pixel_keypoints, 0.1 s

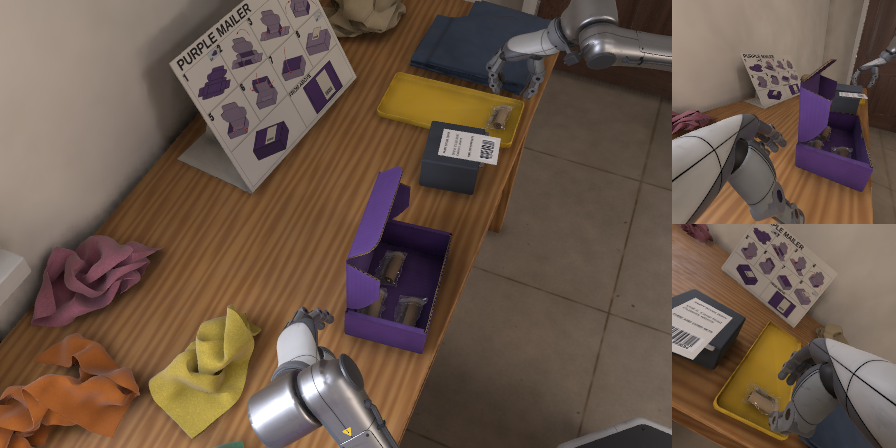R 369 -280 1472, 1 64 77, -89 -34 29, 47, tips 14 20 134, 25 83 136, 7 84 135, -11 83 132. L 2 195 1098, 49 26 83, 43 76 -49, 89, tips 10 2 134, 25 -103 135, 6 -104 135, -12 -104 131. Base. Camera 1832, -1 -64 -77

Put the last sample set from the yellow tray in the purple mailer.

R678241514681315515652306511t500505499i500496499m499499500r500500500 L459671500514729501487644499t500499500i500500500m500500500r500500500 B500500500
